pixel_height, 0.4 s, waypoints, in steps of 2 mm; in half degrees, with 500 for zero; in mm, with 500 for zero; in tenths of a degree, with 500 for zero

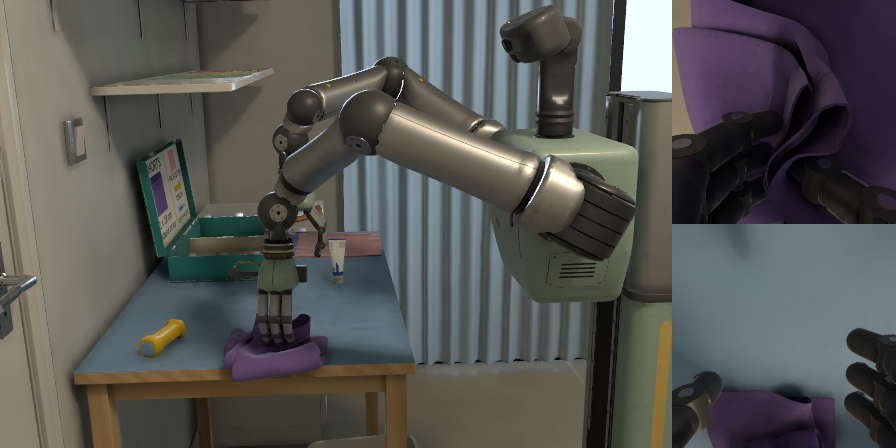R -99 415 1475, 1 100 -1, 100 -1 -2, 79, tips 0 -49 145, 23 47 147, 0 48 146, -23 47 147. L -122 523 1256, -1 99 -16, 17 16 97, 6, tips 0 10 144, 23 -10 146, 0 -14 147, -23 -9 146. Base. Camera 1352, -1 24 97, 100 3 0

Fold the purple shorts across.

R295246469500500500501t500500500i500500500m500500500r500501500 L280331414503500500512t500510501i500493501m500498499r500493501 B500500500
